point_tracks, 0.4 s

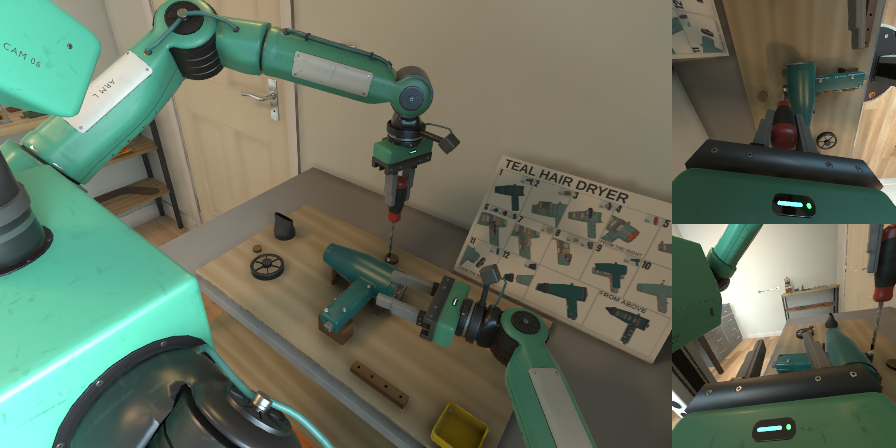R 96 112 661, -87 -30 39, 49 -49 72, 56. L 124 -56 768, -1 82 58, -82 32 -47, 29. Base. Camera 651, 2 -81 -58
0: (459.3, 314.7, 0.615)
1: (381.5, 301.8, 0.634)
2: (398.4, 274.7, 0.689)
10: (403.4, 139.4, 0.699)
11: (387.3, 199.0, 0.757)
12: (405.4, 192.1, 0.779)
base: (0.000, 0.000, 0.000)

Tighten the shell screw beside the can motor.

0: (459.2, 314.7, 0.615)
1: (381.5, 301.8, 0.634)
2: (398.4, 274.7, 0.689)
10: (402.9, 142.3, 0.700)
11: (392.2, 199.5, 0.765)
12: (399.5, 196.6, 0.774)
